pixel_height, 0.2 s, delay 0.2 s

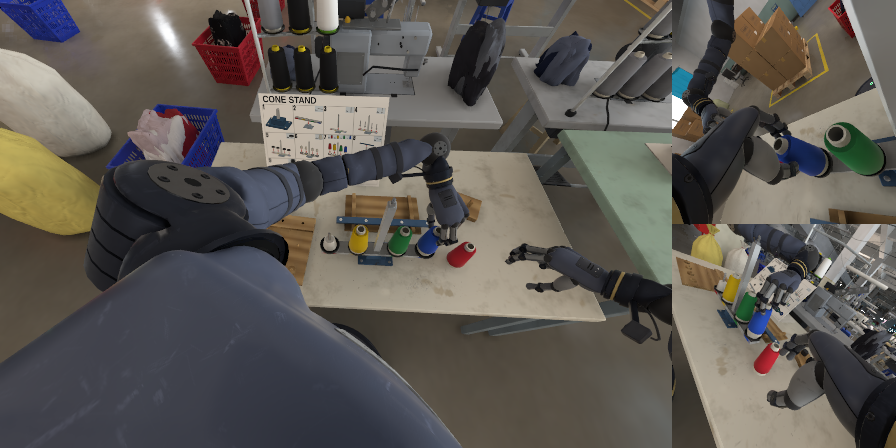R 453 565 189, -31 93 18, -53 -32 79, 60, tips 15 9 125, 24 84 125, 7 84 125, -10 40 66, -21 39 59. L 270 569 297, 16 98 -13, -28 17 95, 38, tips 15 -17 124, 24 -70 126, 6 -70 125, -10 -43 56, -22 -42 51. Base. Head 44 60. Camera 724, 0 87 50, 100 0 0

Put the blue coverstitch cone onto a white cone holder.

R521271159500500500501t500500500i500500500m500501500r500500500l500500500 L435235143500500500485t501485497i499508498m500507498r500500500l500500500 B500500500 E499500
